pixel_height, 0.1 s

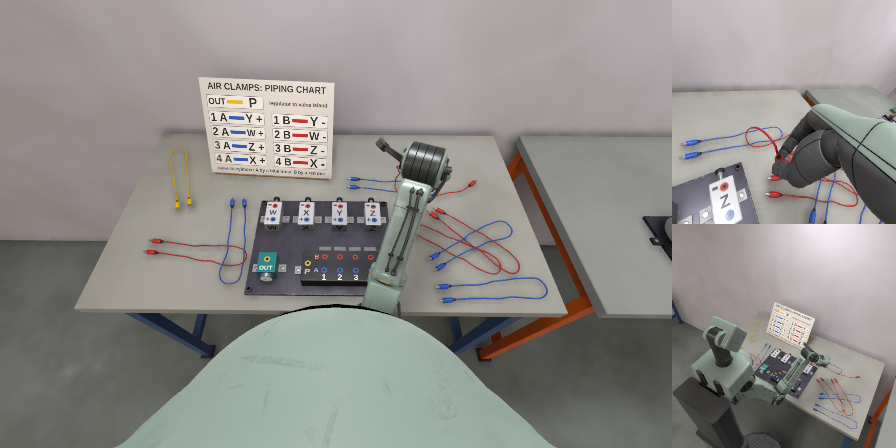R 198 609 527, -17 97 17, 75 2 66, 0, tips 21 44 149, 22 70 151, 8 54 75, -13 52 67. Base. Head 0 56. Camera 782, 0 83 56, 100 0 0

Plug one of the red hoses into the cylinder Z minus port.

R398191162512508512500t503524491i504476490m500499500r500500500 B500500500
